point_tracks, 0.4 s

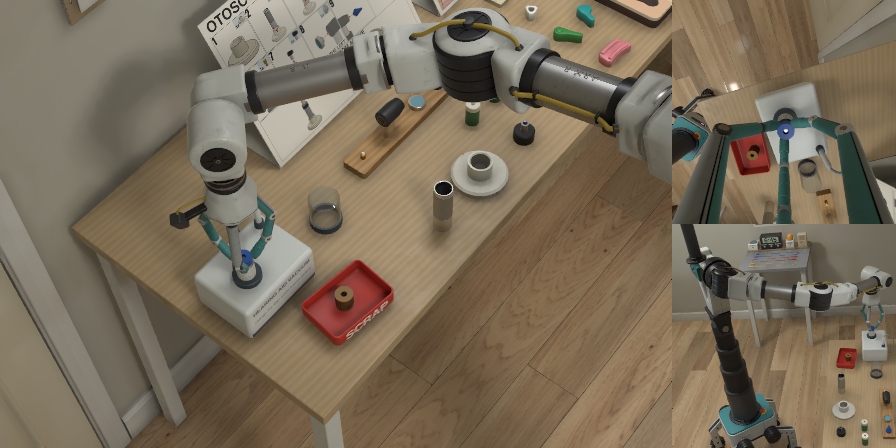R -142 54 1722, 6 57 82, -6 -82 57, 20, tips 0 -14 199, 16 9 199, -15 9 199. Base. Camera 2350, -6 -57 -82
0: (232.4, 212.9, 1.624)
1: (242.7, 268.9, 1.711)
2: (242.5, 247.3, 1.734)
3: (0.000, -0.014, 0.199)
4: (0.016, 0.009, 0.199)
5: (-0.015, 0.009, 0.199)
base: (0.000, 0.000, 0.000)

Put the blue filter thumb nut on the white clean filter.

0: (232.0, 212.6, 1.627)
1: (235.2, 261.7, 1.721)
2: (249.4, 253.9, 1.728)
3: (0.000, -0.002, 0.195)
4: (-0.002, 0.000, 0.192)
5: (0.002, -0.001, 0.192)
